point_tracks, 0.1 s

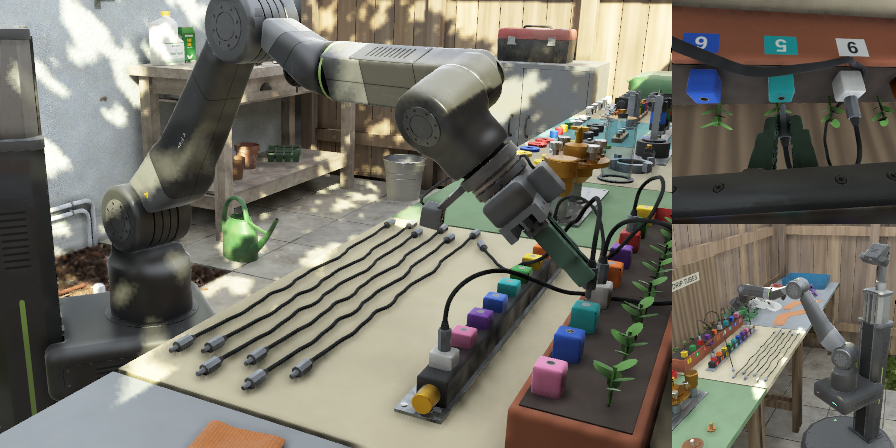R 258 48 793, 66 75 -2, 32 -27 91, 12. Base. Camera 405, 1 -96 -28
0: (503.6, 183.4, 0.795)
1: (579.2, 273.4, 0.778)
2: (580.1, 263.6, 0.807)
base: (0.000, 0.000, 0.000)

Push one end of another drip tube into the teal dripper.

0: (503.5, 183.6, 0.795)
1: (579.2, 271.8, 0.784)
2: (579.7, 265.8, 0.802)
